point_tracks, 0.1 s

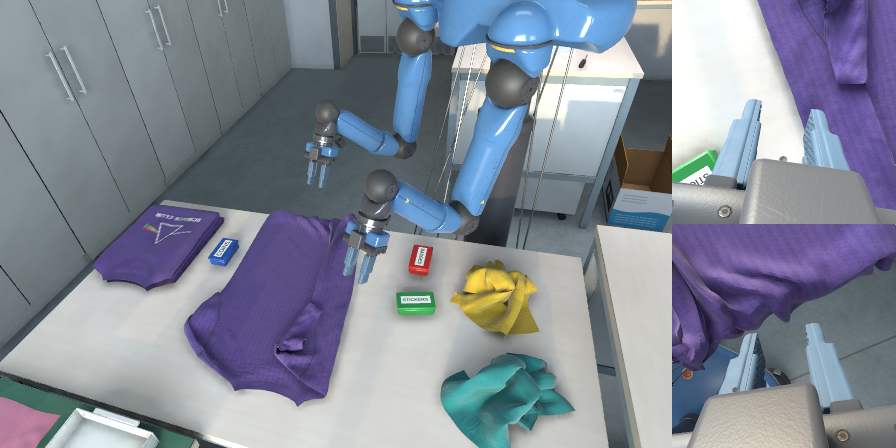R -63 -136 1434, -17 94 28, -84 -28 46, 34. L 48 120 1054, -24 92 31, -73 -38 57, 36. Base. Camera 1713, -8 -77 -63
0: (321.6, 144.5, 1.400)
1: (322.7, 183.2, 1.422)
2: (309.0, 179.1, 1.447)
10: (368.0, 227.2, 1.017)
11: (346.2, 268.2, 1.070)
12: (363.8, 278.5, 1.038)
base: (0.000, 0.000, 0.000)

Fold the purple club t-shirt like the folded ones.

0: (330.4, 151.2, 1.388)
1: (333.2, 190.0, 1.412)
2: (318.5, 186.4, 1.434)
10: (350.4, 237.5, 1.023)
11: (331.0, 278.4, 1.075)
12: (349.1, 288.1, 1.046)
